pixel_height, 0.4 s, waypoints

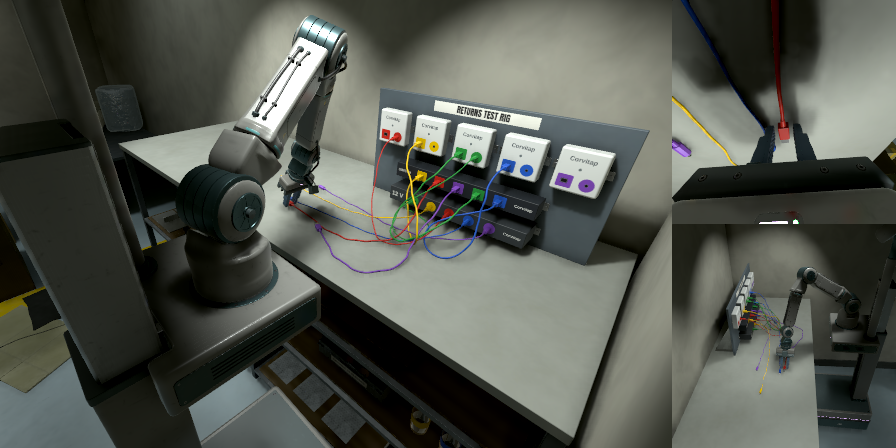R -147 536 1059, -28 91 31, -74 0 -67, 26. Base. Camera 551, 1 51 86, 100 -2 0

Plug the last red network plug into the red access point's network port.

R290201012499500501474 B500500500
